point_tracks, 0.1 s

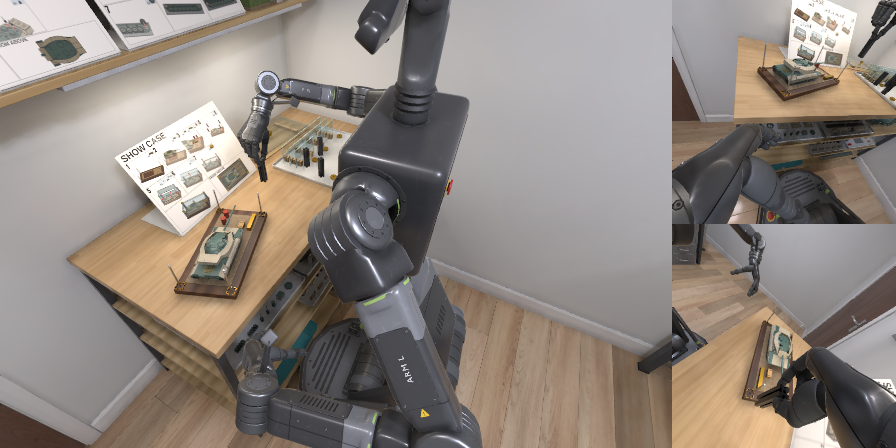R -235 -199 1042, -2 73 68, -40 62 -68, 4, tips 14 33 124, 18 60 125, 7 44 66, -10 40 58, -21 38 54. L -128 281 784, 47 6 88, 86 18 -47, 96, tips 15 12 123, 21 -106 124, 4 -106 125, -13 -107 122, -28 -104 102. Base. Camera 804, 1 -71 -70
0: (254.1, 123.2, 0.960)
1: (261.8, 157.3, 1.050)
2: (257.6, 161.0, 1.034)
3: (0.014, 0.033, 0.124)
4: (0.018, 0.060, 0.125)
5: (0.007, 0.044, 0.066)
6: (-0.010, 0.040, 0.058)
7: (-0.021, 0.038, 0.054)
10: (244.1, 357.8, 0.678)
11: (300.6, 351.7, 0.756)
12: (261.8, 334.5, 0.811)
13: (0.015, 0.012, 0.123)
14: (0.021, -0.106, 0.124)
15: (0.004, -0.106, 0.125)
16: (-0.013, -0.107, 0.122)
17: (-0.028, -0.104, 0.102)
base: (0.000, 0.000, 0.000)

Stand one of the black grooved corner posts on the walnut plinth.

0: (247.2, 129.2, 0.941)
1: (254.9, 163.9, 1.029)
2: (252.1, 167.3, 1.014)
3: (0.017, 0.052, 0.117)
4: (0.020, 0.039, 0.117)
7: (-0.020, 0.038, 0.054)
10: (244.1, 357.9, 0.678)
11: (300.5, 351.8, 0.756)
12: (261.7, 334.6, 0.811)
